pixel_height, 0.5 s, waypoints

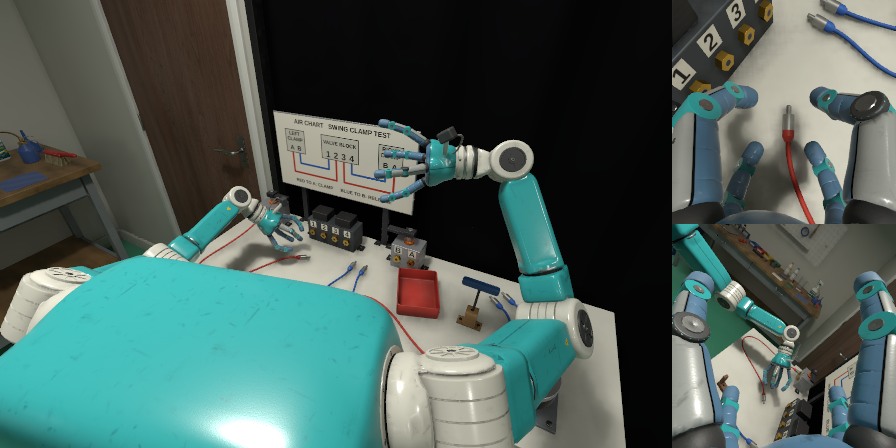R 84 269 609, -97 7 22, 23 14 96, 126, tips 0 -73 123, 72 0 123, 0 72 123, -72 0 123. L -153 639 883, 73 68 1, 49 -52 -70, 58, tips 0 36 123, 36 0 123, 0 -35 123, -35 0 124. Base. Camera 719, -2 55 83, 100 4 0

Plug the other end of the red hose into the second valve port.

R384162450 L297243060500503500491t500495500i495500500m500505500r506500500 B500500500
